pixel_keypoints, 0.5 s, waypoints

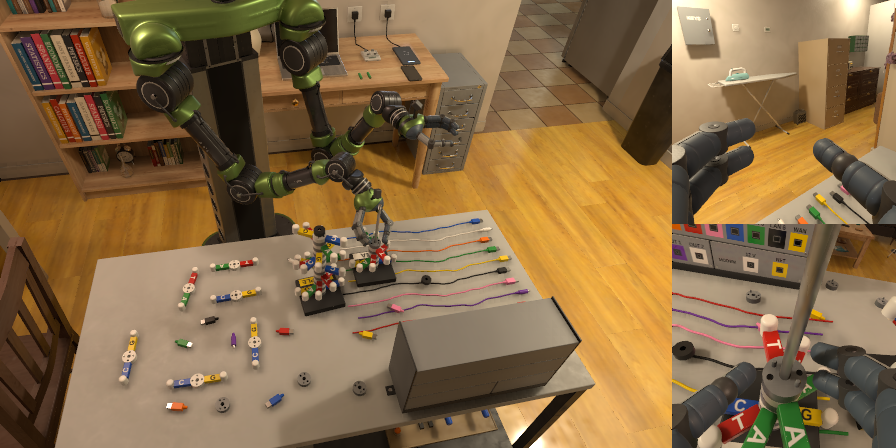R 113 43 1277, 15 96 -23, -92 6 -39, 41, tips 0 -30 146, 12 28 147, -12 29 147. L 333 -255 1289, 92 31 -24, -39 75 -54, 43, tips 0 31 145, 12 -30 146, -12 -30 146. Base. Camera 1837, 2 -70 -72

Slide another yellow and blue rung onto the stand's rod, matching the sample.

R523431500539489500518489499t500498500i500502500m500502500 L573352500610380498616357502t500500500i500500500m500501500 B500500500
